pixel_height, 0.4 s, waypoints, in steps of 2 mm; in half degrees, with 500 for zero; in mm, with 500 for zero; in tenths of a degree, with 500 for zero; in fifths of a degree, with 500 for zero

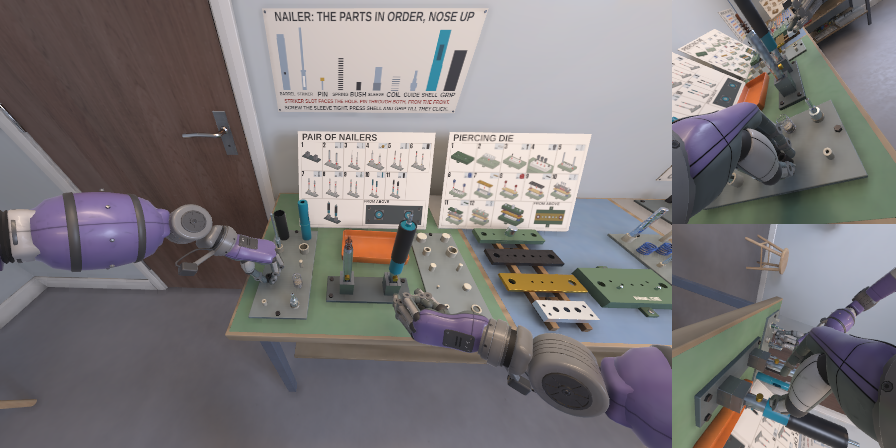R 146 410 236, -21 34 92, -97 0 -23, 18, tips 15 24 124, 15 70 126, 6 44 74, -10 40 66. L -170 477 328, 5 100 1, -97 5 -23, 5, tips 15 -36 124, 24 -55 125, 6 -56 125, -10 -44 55. Base. Head 10 42. Camera 1295, 0 67 74, 100 0 0

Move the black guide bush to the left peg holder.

R408296442500501500501t500500500i500500500m500500500r500500500 L268280402500500500495t500490497i499504498m501505498r500500500 B500500500
